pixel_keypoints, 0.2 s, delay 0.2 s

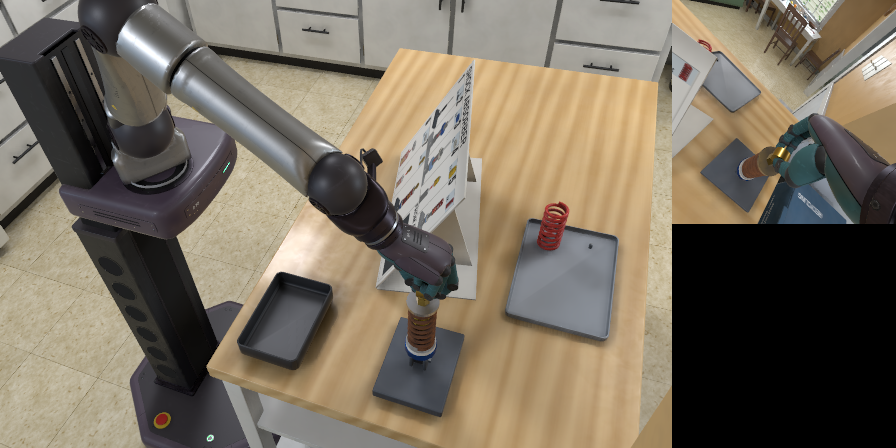R 130 94 877, 7 70 71, 98 8 -19, 8, tips 17 36 122, 23 60 125, 5 58 124, -9 41 58, -21 41 53. Base. Camera 930, -7 -70 -71

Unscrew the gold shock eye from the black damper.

R589509498580596493593589504t500525489i498482493m500489495r499501498l500501499 B500500500
